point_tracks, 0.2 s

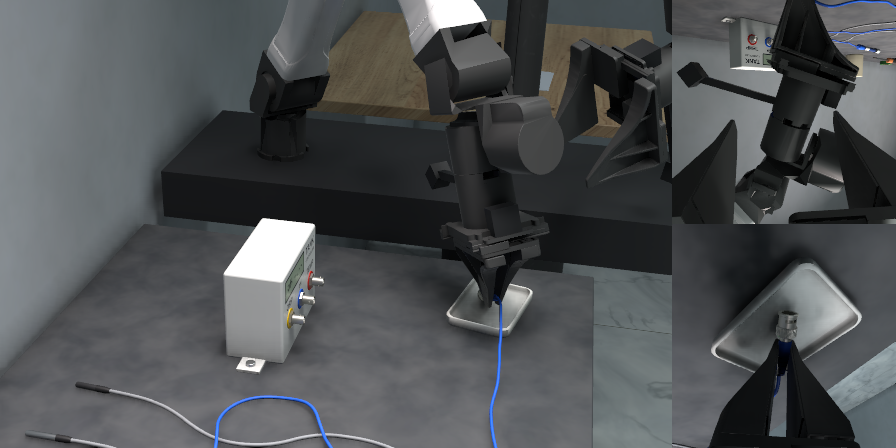R 167 77 1085, 20 96 20, 96 -24 15, 8. L 251 -66 1073, -86 47 -19, 43 49 -76, 75. Camera 564, 1 -90 -44
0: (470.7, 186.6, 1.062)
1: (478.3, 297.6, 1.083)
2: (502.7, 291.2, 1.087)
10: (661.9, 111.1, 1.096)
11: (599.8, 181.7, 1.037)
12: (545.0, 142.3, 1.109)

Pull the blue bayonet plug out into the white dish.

0: (470.8, 186.5, 1.061)
1: (481.8, 296.7, 1.084)
2: (499.2, 292.1, 1.087)
10: (661.8, 111.1, 1.096)
11: (599.7, 181.8, 1.037)
12: (545.0, 142.3, 1.109)
